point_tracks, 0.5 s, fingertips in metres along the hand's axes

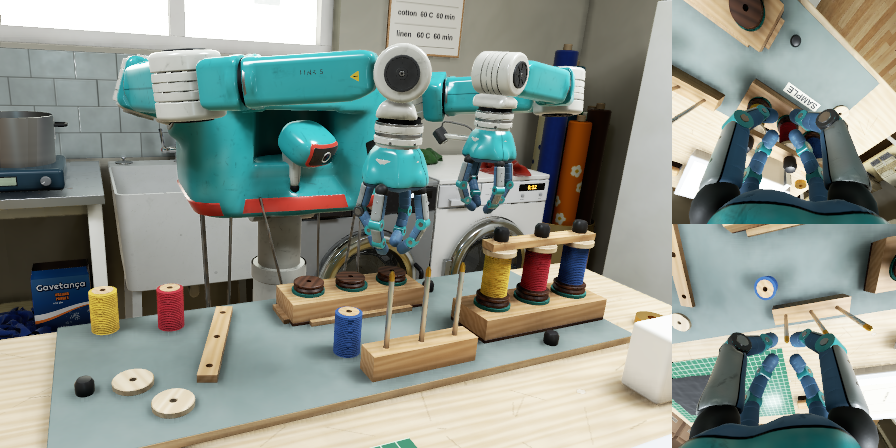R 70 23 712, -5 96 29, 86 19 -48, 23, tips 0 -18 123, 18 0 123, 0 18 123, -18 0 123. L 249 -35 924, -5 96 29, -25 -29 92, 22, tips 0 18 123, 18 0 123, 0 -18 123, -18 0 123. Base. Camera 422, 5 -96 -28
0: (395.9, 149.6, 0.677)
1: (373.5, 237.1, 0.722)
2: (403.3, 243.9, 0.702)
3 thumb: (0.000, -0.018, 0.123)
4 index: (0.018, 0.000, 0.123)
5 middle: (0.000, 0.018, 0.123)
6 ring: (-0.018, 0.000, 0.123)
10: (490.9, 131.7, 0.889)
11: (475.2, 199.3, 0.943)
12: (487.6, 205.7, 0.904)
13 thumb: (0.000, 0.018, 0.123)
14 index: (0.018, 0.000, 0.123)
15 middle: (0.000, -0.018, 0.123)
16 ring: (-0.018, 0.000, 0.123)
base: (0.000, 0.000, 0.000)

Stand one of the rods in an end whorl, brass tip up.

0: (398.9, 152.7, 0.672)
1: (376.8, 240.9, 0.717)
2: (405.9, 247.6, 0.697)
4 index: (0.017, 0.000, 0.123)
6 ring: (-0.017, 0.000, 0.123)
10: (490.9, 131.6, 0.889)
11: (475.1, 199.3, 0.943)
12: (487.4, 205.7, 0.904)
14 index: (0.018, 0.000, 0.124)
